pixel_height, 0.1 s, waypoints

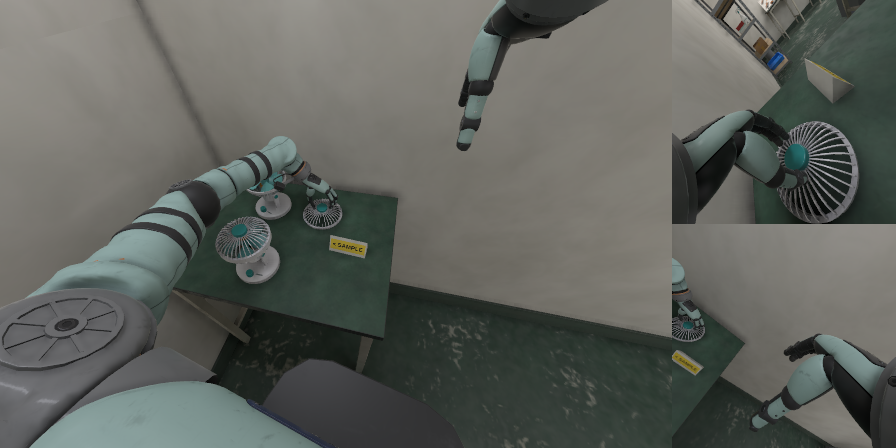R 140 127 253, 0 100 0, 37 0 93, 81, tips 13 -10 103, 18 89 104, 3 90 105. L -66 541 531, 0 100 0, -99 0 13, 48, tips 12 -9 105, 18 -70 106, 4 -70 105. Base. Camera 594, -3 77 64, 100 4 0

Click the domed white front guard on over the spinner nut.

R467116467500500500500 L321205044500499500501t500500500i500500500m500501500 B500500500
